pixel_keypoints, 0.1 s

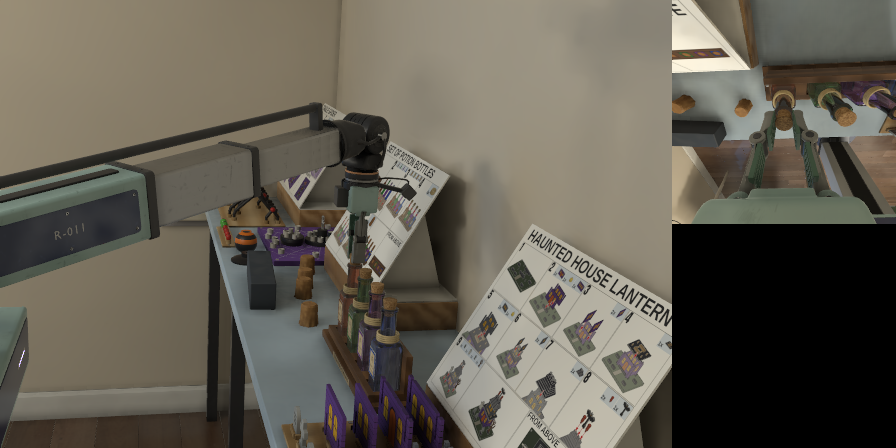R 39 54 1592, -6 97 24, 21 25 -94, 21. Base. Camera 1429, 5 -97 -25

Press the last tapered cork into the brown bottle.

R523458502517546499521553505 B500500500
